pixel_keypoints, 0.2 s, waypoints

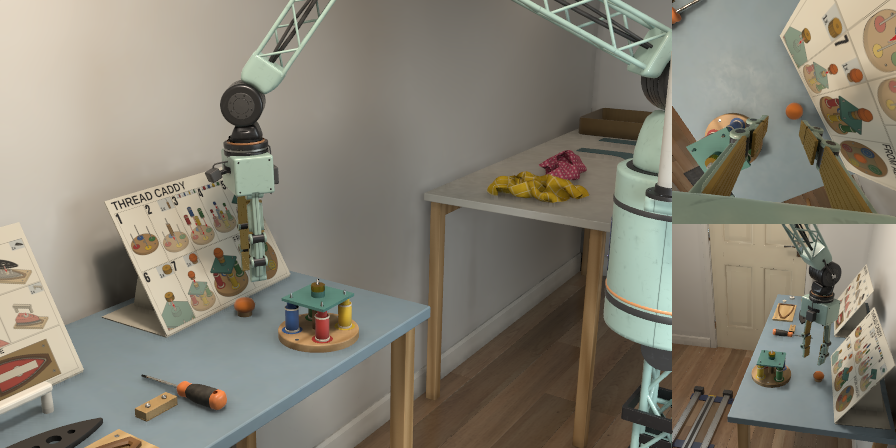R -173 84 1758, 3 96 29, -34 -26 90, 63. Base. Camera 713, -1 -96 -29

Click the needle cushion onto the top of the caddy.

R406486511413576512402558511 B500500500
